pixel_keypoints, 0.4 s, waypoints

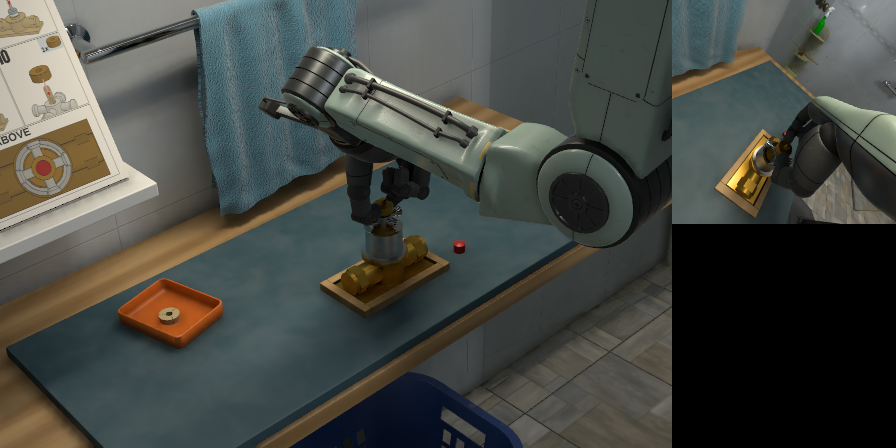R 65 -13 1323, 5 84 54, 67 -42 61, 8, tips 22 36 128, 24 74 130, 8 53 77, -13 51 68. Camera 814, -6 -85 -53

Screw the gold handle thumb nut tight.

R546358500538489500559477498t500499500i500501500m500499500r500499500
